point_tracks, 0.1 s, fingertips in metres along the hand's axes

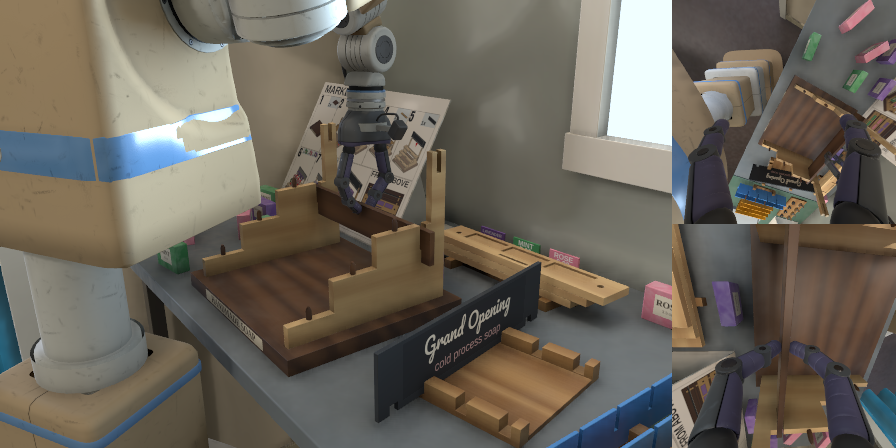R 44 -31 991, -1 97 26, -83 14 -54, 7, tips 0 -11 146, 0 13 146. L -249 -186 901, 4 94 33, 46 -31 83, 126, tips 0 75 146, 0 -74 147. Base. Camera 436, -4 -94 -33
0: (364.3, 126.7, 0.961)
1: (369.6, 202.1, 0.999)
2: (355.8, 204.1, 0.984)
3 thumb: (0.000, -0.011, 0.146)
4 index: (0.000, 0.013, 0.146)
10: (150.2, 4.5, 0.861)
11: (194.1, 86.4, 0.961)
12: (123.9, 100.6, 0.840)
13 thumb: (0.000, 0.075, 0.146)
14 index: (0.000, -0.074, 0.147)
base: (0.000, 0.000, 0.000)

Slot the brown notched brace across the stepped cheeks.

0: (364.3, 125.6, 0.961)
1: (375.2, 200.2, 1.005)
2: (350.1, 203.9, 0.978)
3 thumb: (0.000, -0.029, 0.146)
4 index: (0.000, 0.030, 0.146)
10: (150.1, 4.4, 0.860)
11: (194.0, 86.3, 0.961)
12: (123.8, 100.5, 0.839)
